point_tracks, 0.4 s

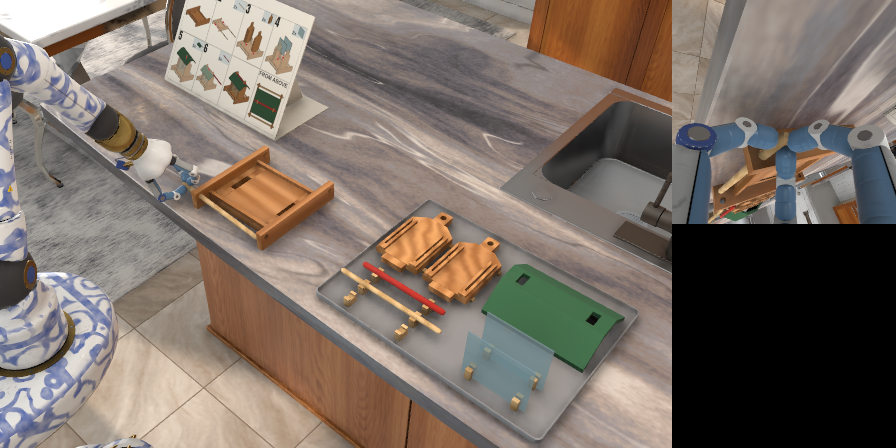R -316 -84 1581, 56 46 69, 55 -83 10, 8, tips 0 -14 132, 9 6 131, -8 7 131. Base. Camera 1941, 0 -74 -67
0: (147.7, 155.3, 1.498)
1: (184.9, 189.7, 1.579)
2: (192.4, 179.0, 1.582)
3: (0.000, -0.014, 0.132)
4: (0.009, 0.006, 0.131)
5: (-0.008, 0.007, 0.131)
base: (0.000, 0.000, 0.000)

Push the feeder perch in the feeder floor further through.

0: (147.0, 156.5, 1.500)
1: (186.6, 189.2, 1.579)
2: (191.6, 181.4, 1.581)
3: (0.000, -0.010, 0.130)
4: (0.009, 0.003, 0.130)
5: (-0.009, 0.002, 0.130)
